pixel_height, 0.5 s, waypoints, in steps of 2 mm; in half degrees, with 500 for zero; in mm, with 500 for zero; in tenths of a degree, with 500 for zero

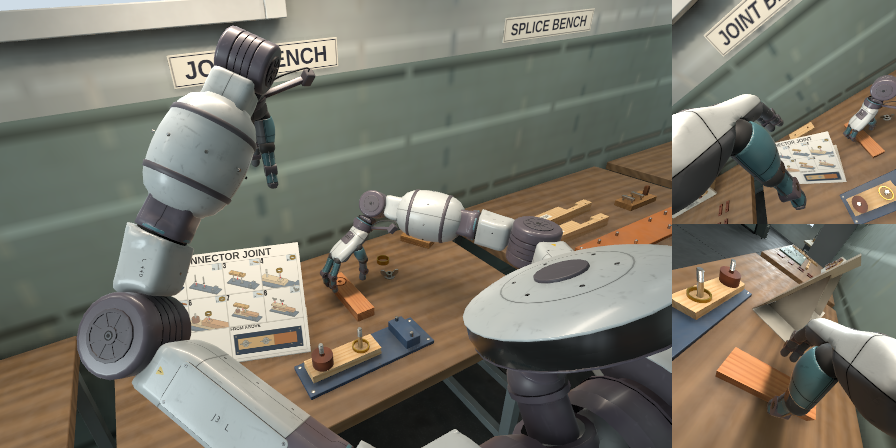R -13 767 1046, 0 100 -1, -90 -1 -44, 82, tips 21 7 153, 33 109 155, 9 109 155. L -175 296 804, 0 100 0, 45 0 -89, 119, tips 21 14 152, 30 -130 154, 6 -130 154. Base. Camera 1702, -3 48 88, 100 7 0

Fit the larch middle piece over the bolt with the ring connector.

R347282462500498499501t500501500i500500500m500499500 L260168703 B500500500
